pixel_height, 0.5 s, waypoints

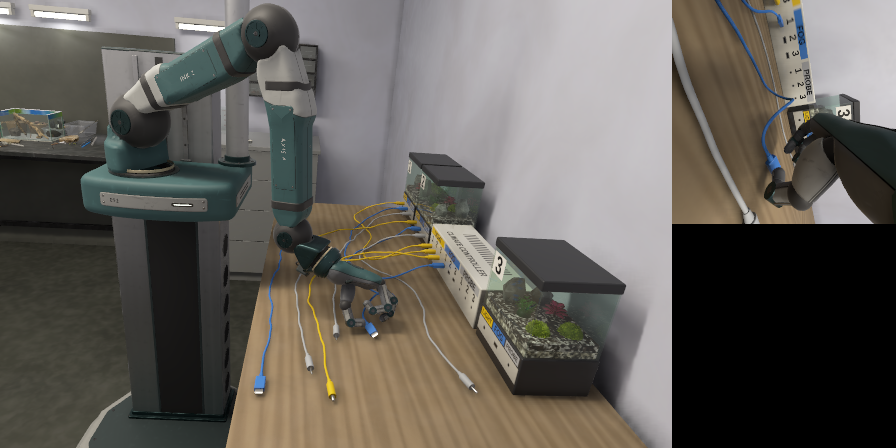R 109 474 718, 29 79 -53, 96 -22 20, 15, tips 18 26 107, 17 68 108, 6 43 74. Base. Camera 491, 3 35 94, 100 -8 0

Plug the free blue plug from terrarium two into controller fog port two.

R372332002500500500497t500505500i500495500m500500500 B500500500
